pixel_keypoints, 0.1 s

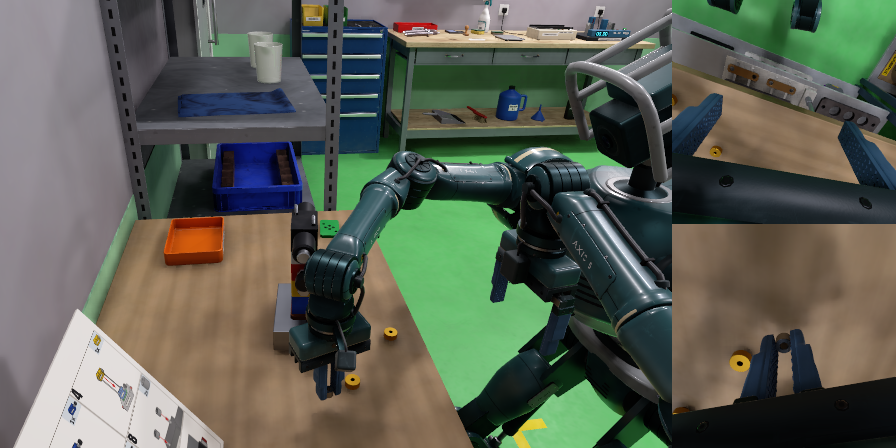R -11 251 771, -3 88 48, -89 19 -41, 14. L 269 137 728, -3 88 48, 30 46 -83, 110. Base. Camera 646, 3 -88 -48

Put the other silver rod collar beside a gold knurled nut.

R494681520497765515486772522 L702534500 B500500500
